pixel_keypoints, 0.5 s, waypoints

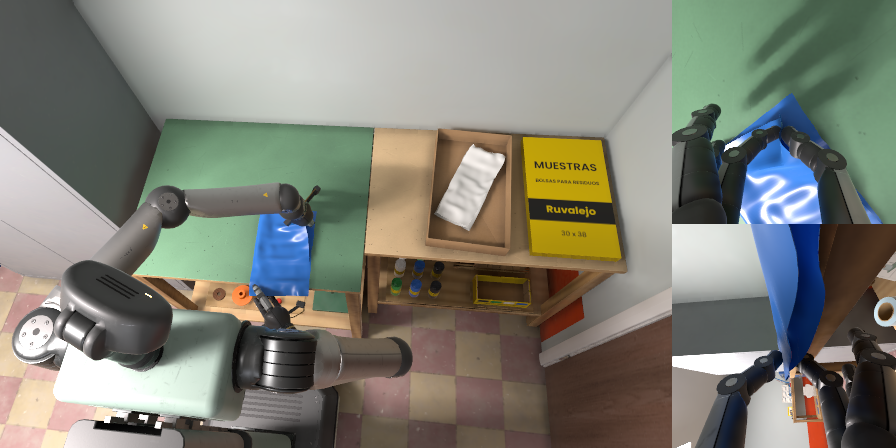R -242 207 1412, -59 -71 37, 6 42 91, 0, tips 0 -10 146, 23 78 145, 0 7 148, -23 77 145. L -102 -25 1469, 9 10 99, 71 69 -13, 0, tips 0 6 146, 23 -78 145, 0 -10 148, -23 -78 145. Base. Camera 2150, -6 -43 -90

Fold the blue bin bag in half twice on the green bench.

R441646499420598499421600499t500512495i500500500m500481491r500501500 L462476503t500491496i500500500m500514494r500499500 B500500500
